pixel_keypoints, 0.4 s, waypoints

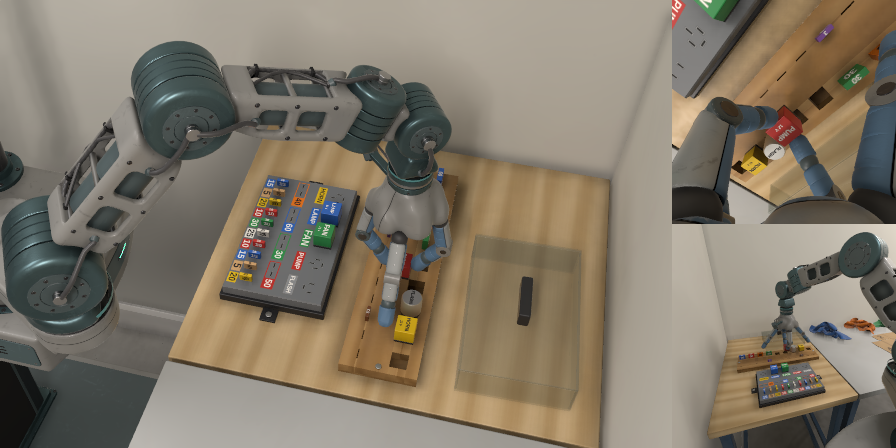R 95 48 1225, -1 66 75, 97 19 -16, 25, tips 0 -22 157, 114 0 146, 0 22 157, -113 0 147. Base. Camera 1833, 1 -66 -75

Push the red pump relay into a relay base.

R490445514480527512500533514t500502499i498500501m500496498r500500499 B500500500
